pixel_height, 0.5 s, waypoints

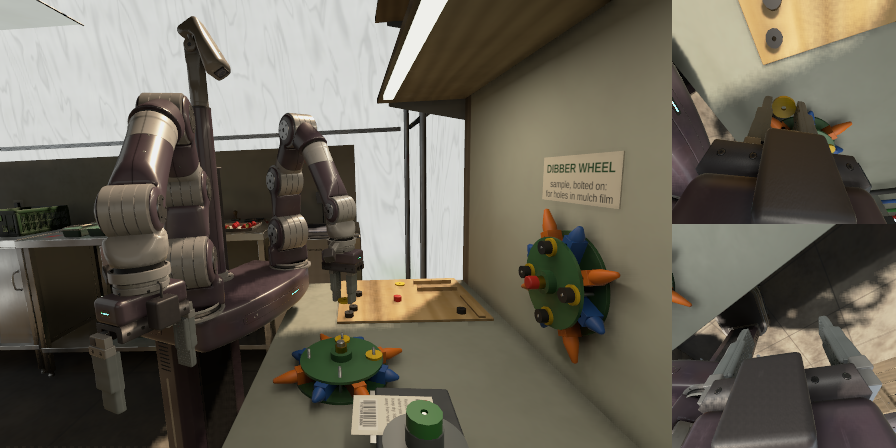R -255 256 408, 0 100 -1, -43 -1 -91, 94. L 8 306 804, 1 100 2, 86 0 -50, 33. Base. Camera 403, -1 15 99, 100 4 0

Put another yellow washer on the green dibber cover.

R153376147500500500500 L318320094498487500467 B500500500
